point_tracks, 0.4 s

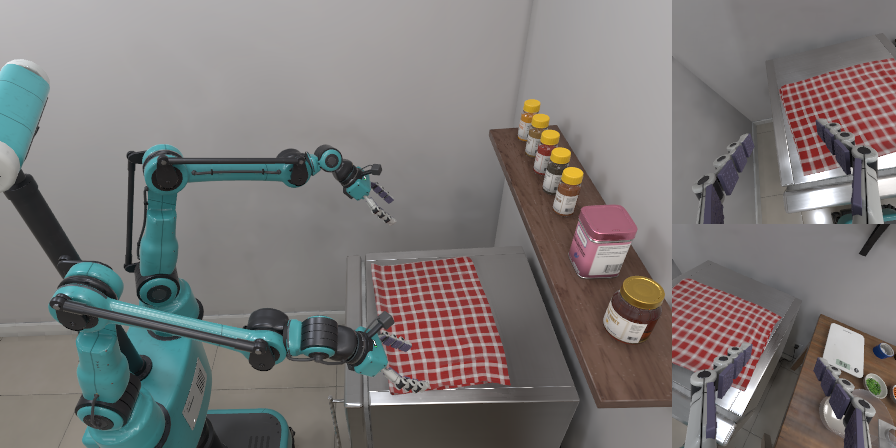R 165 303 1052, 77 36 53, 23 62 -75, 90. L 160 -42 1456, 71 54 45, -2 66 -76, 91. Camera 2005, -9 -75 -65
0: (371.3, 352.2, 0.988)
1: (403.5, 343.9, 1.093)
2: (421.5, 387.0, 1.010)
10: (361.1, 185.7, 1.402)
11: (390.3, 221.1, 1.414)
12: (388.1, 197.4, 1.498)

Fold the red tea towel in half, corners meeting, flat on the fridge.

0: (372.7, 352.3, 0.989)
1: (404.4, 344.3, 1.094)
2: (422.4, 387.3, 1.011)
10: (361.9, 185.8, 1.404)
11: (390.9, 221.3, 1.415)
12: (388.6, 197.6, 1.499)
